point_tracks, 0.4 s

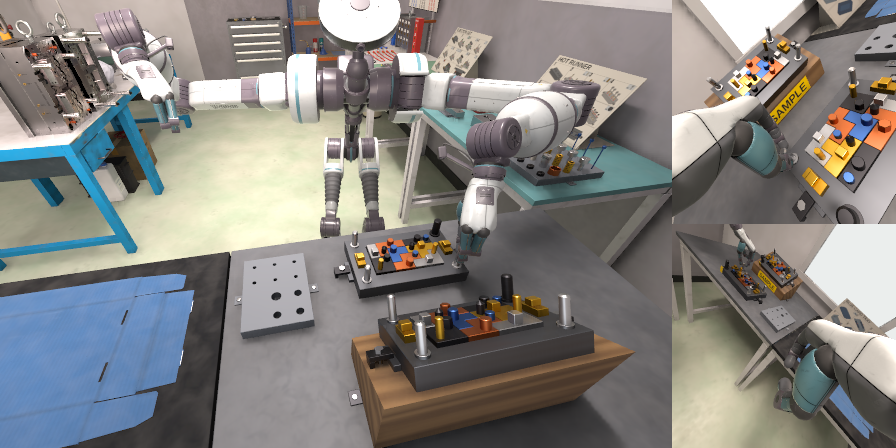R -444 -255 818, 1 77 64, 57 52 -64, 10, tips 24 37 133, 26 80 136, 9 54 93. L 287 64 687, 0 79 61, 22 -60 77, 1, tips 21 -42 154, 24 -75 155, 8 -53 82. Base. Camera 573, -1 -77 -64
0: (154.9, 82.3, 0.741)
1: (170.8, 127.7, 0.827)
2: (173.2, 131.2, 0.809)
3: (0.024, 0.037, 0.133)
4: (0.026, 0.080, 0.136)
5: (0.009, 0.054, 0.093)
10: (475.7, 207.7, 0.613)
11: (460.2, 247.8, 0.695)
12: (461.2, 254.0, 0.679)
13: (0.021, -0.042, 0.154)
14: (0.024, -0.075, 0.155)
15: (0.008, -0.053, 0.082)
base: (0.000, 0.000, 0.000)

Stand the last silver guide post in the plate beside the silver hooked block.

0: (154.9, 82.4, 0.742)
1: (170.8, 127.8, 0.828)
2: (173.3, 131.3, 0.809)
4: (0.026, 0.079, 0.136)
5: (0.009, 0.054, 0.092)
10: (475.7, 207.7, 0.613)
11: (460.0, 246.3, 0.699)
12: (461.4, 255.4, 0.675)
13: (0.021, -0.036, 0.154)
14: (0.023, -0.080, 0.155)
15: (0.008, -0.054, 0.089)
